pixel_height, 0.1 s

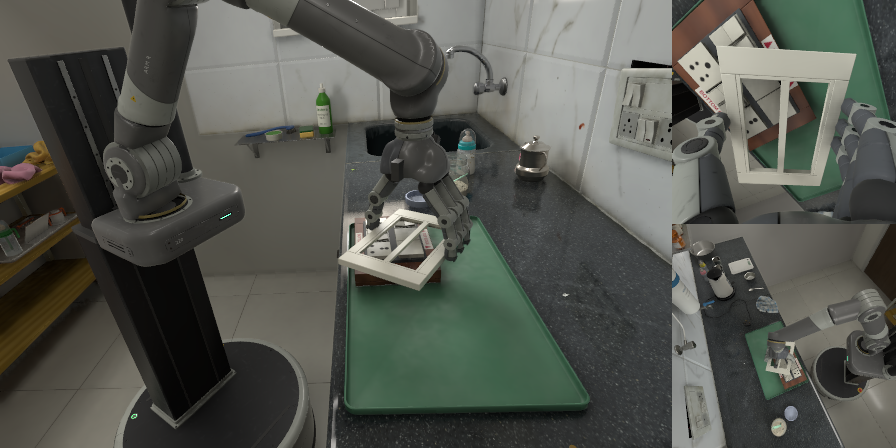R 111 350 619, 0 100 1, 81 0 -59, 146, tips 0 -86 177, 30 83 179, 0 83 179, -30 83 178. Base. Camera 444, -4 46 88, 100 9 0

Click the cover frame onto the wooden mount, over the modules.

R406224092500483500485t500527505i500486503m500487503r500485503
